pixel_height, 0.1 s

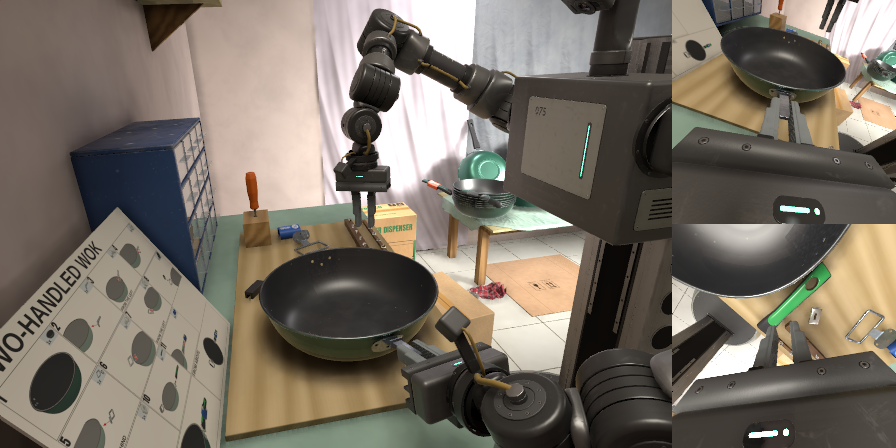R 48 332 858, 2 100 -3, -95 2 32, 18. L 85 366 452, -35 29 89, 93 0 37, 13. Base. Camera 475, -2 36 93, 100 5 0

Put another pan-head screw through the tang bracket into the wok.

R364221129503501502500 L412351109500500500487 B500500500
